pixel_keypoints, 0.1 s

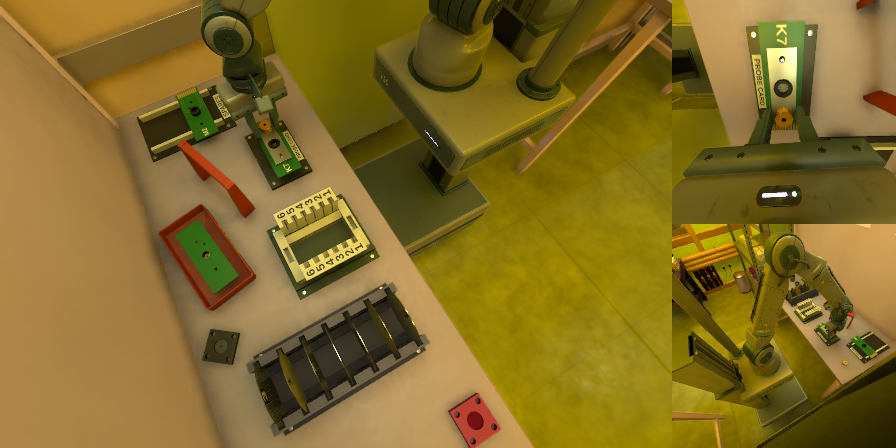R -146 -202 661, 3 37 93, -85 50 -17, 33. Base. Camera 1440, -4 -37 -93

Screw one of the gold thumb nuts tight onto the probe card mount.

R413285500436340506422367494 B500500500
